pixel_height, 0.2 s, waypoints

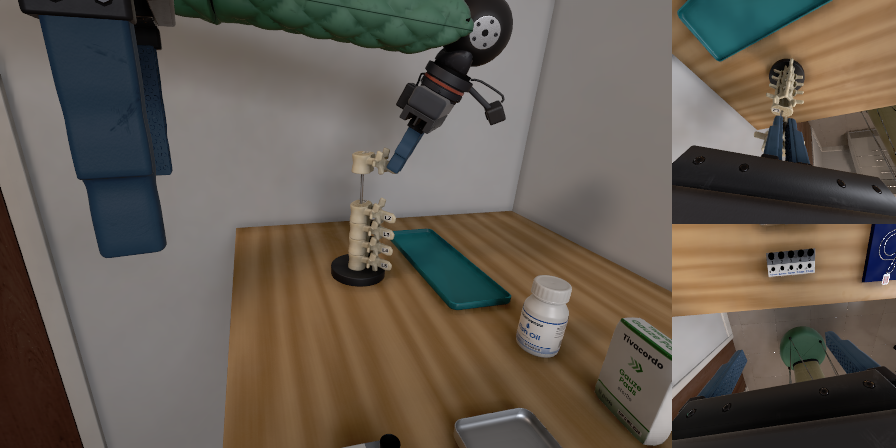R -93 48 178, 0 100 0, 36 0 -93, 110. L 100 125 588, -40 90 18, -41 0 -91, 6. Camera 337, 1 37 93, 100 -2 0

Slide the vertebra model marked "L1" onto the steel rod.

R143178289500500500500 L396169201500500500494
